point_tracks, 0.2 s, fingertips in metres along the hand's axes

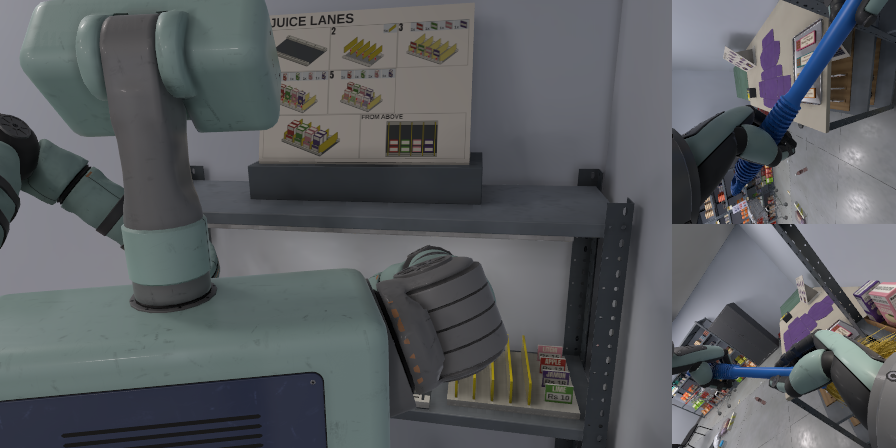R -231 216 947, -63 25 -74, -76 0 65, 7, tips 11 27 104, 16 50 105, 3 45 105. L -321 228 833, -23 93 -30, 78 -1 -62, 0, tips 12 -39 102, 19 -43 104, 4 -41 104. Base. Camera 648, -4 -96 -29
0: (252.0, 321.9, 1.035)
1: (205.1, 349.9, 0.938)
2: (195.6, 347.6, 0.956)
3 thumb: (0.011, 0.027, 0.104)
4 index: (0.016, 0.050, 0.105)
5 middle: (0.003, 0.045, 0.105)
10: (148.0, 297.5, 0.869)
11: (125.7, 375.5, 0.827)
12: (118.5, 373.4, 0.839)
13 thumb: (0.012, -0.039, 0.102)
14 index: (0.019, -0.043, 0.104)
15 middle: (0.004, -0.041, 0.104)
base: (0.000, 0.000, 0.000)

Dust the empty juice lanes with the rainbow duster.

0: (275.0, 320.8, 1.042)
1: (222.3, 343.7, 0.958)
2: (216.5, 341.2, 0.973)
3 thumb: (0.015, 0.046, 0.097)
4 index: (0.016, 0.036, 0.099)
5 middle: (0.003, 0.040, 0.103)
10: (168.0, 289.5, 0.894)
11: (141.4, 363.6, 0.858)
12: (135.7, 360.6, 0.873)
13 thumb: (0.015, -0.052, 0.096)
14 index: (0.017, -0.033, 0.099)
15 middle: (0.004, -0.037, 0.102)
